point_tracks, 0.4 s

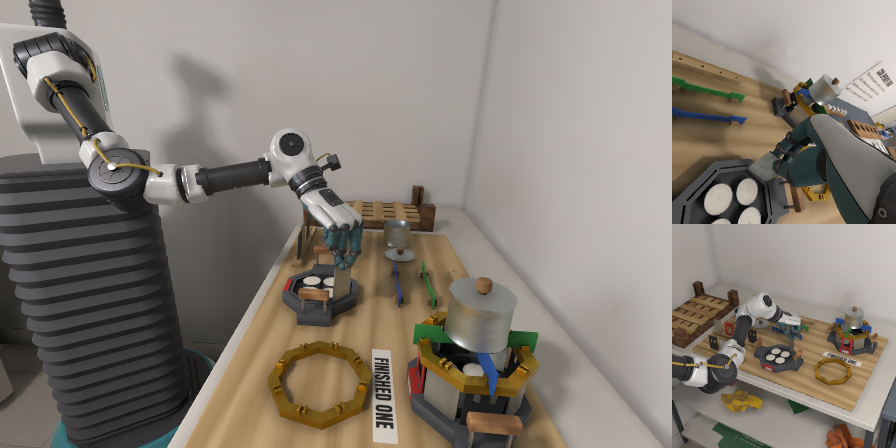R 14 69 619, 3 96 28, 78 15 -61, 0, tips 17 40 124, 25 52 126, 6 51 125, -10 43 56, -22 41 51. Base. Camera 391, 1 -94 -35
0: (340.9, 196.3, 0.585)
1: (338.5, 259.0, 0.625)
2: (347.0, 261.3, 0.613)
3: (0.017, 0.040, 0.124)
4: (0.025, 0.052, 0.126)
5: (0.006, 0.051, 0.125)
6: (-0.010, 0.043, 0.056)
7: (-0.022, 0.041, 0.051)
base: (0.000, 0.000, 0.000)

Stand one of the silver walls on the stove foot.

0: (340.3, 194.7, 0.588)
1: (338.1, 258.0, 0.624)
2: (346.3, 260.4, 0.610)
3: (0.017, 0.059, 0.117)
4: (0.022, 0.042, 0.122)
5: (0.005, 0.042, 0.121)
7: (-0.021, 0.041, 0.051)
